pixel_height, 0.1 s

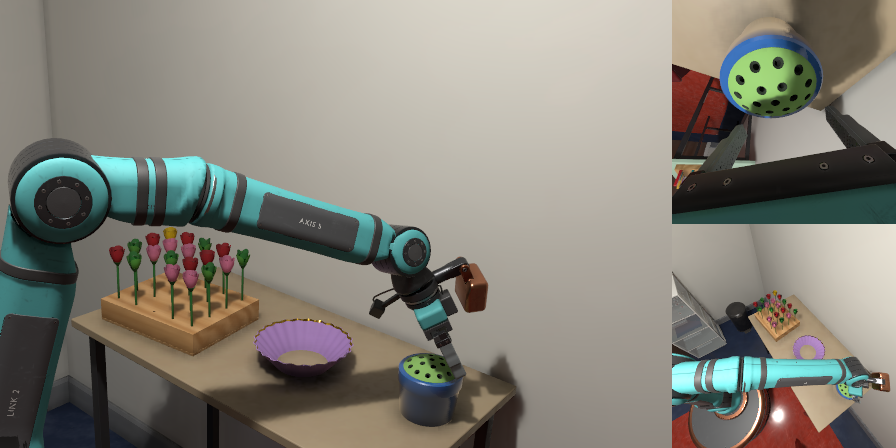R 242 615 1135, 49 87 3, -5 0 100, 110. Base. Camera 735, 2 32 95, 100 -6 0

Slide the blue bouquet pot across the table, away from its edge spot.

R457368089500499500490 B500500500
